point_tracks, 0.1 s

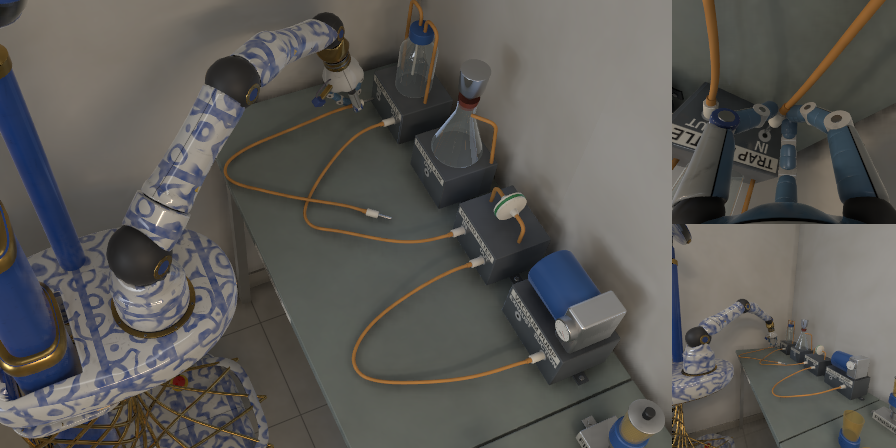R 40 -282 1888, 24 46 86, -40 -76 51, 8, tips 0 -16 146, 8 7 143, -3 9 143. Base. Camera 1440, 4 -57 -82
0: (340.1, 69.2, 1.785)
1: (354.7, 105.3, 1.881)
2: (349.8, 97.1, 1.896)
3: (0.000, -0.016, 0.146)
4: (0.008, 0.007, 0.143)
5: (-0.003, 0.009, 0.143)
base: (0.000, 0.000, 0.000)

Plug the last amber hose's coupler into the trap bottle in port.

0: (341.5, 68.2, 1.788)
1: (356.7, 105.4, 1.882)
2: (350.4, 95.1, 1.900)
3: (0.000, 0.010, 0.131)
4: (-0.015, -0.008, 0.124)
5: (0.018, -0.010, 0.123)
